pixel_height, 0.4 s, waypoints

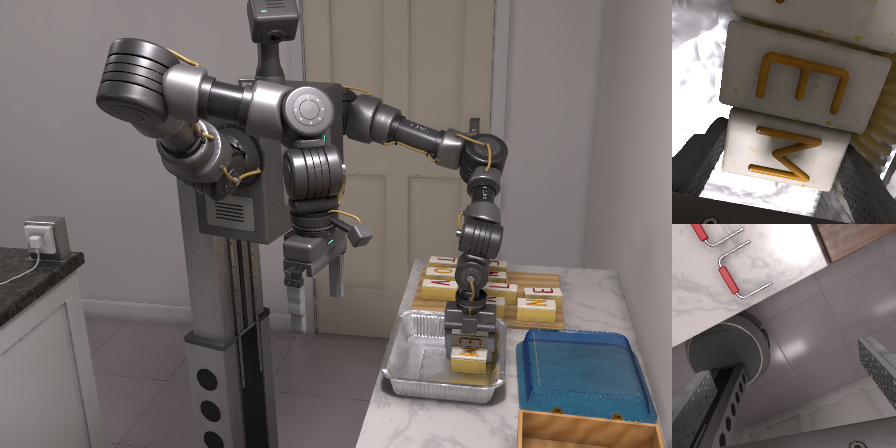R -43 513 1016, 0 100 0, -45 0 -89, 110. L 273 891 1501, 0 100 1, 97 0 -22, 80. Base. Camera 932, -1 35 94, 100 3 0

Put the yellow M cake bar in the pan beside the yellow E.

R317305419 L468353041499500500517 B500500500
